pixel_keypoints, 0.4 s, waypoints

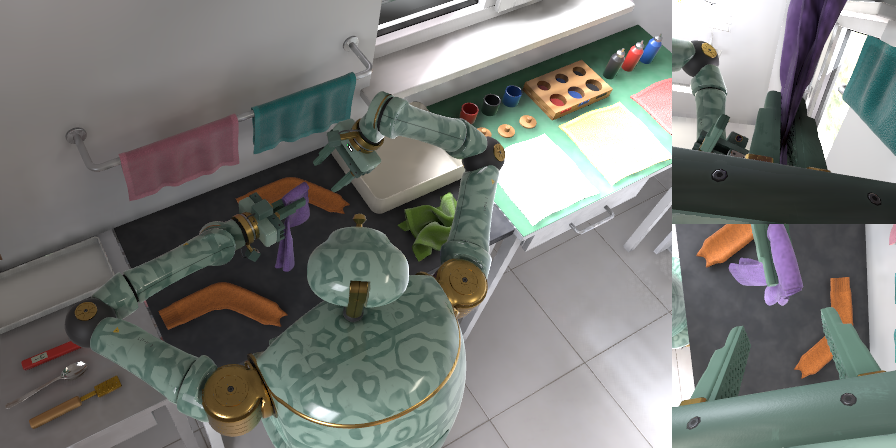R -16 -108 1386, -55 49 68, -56 -82 14, 60. L -85 -52 1438, 79 -45 42, -61 -68 42, 7. Base. Camera 1451, 6 -56 -83

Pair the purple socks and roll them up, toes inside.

R487369504475446498459419506 L416499500457456501466472499 B500500500
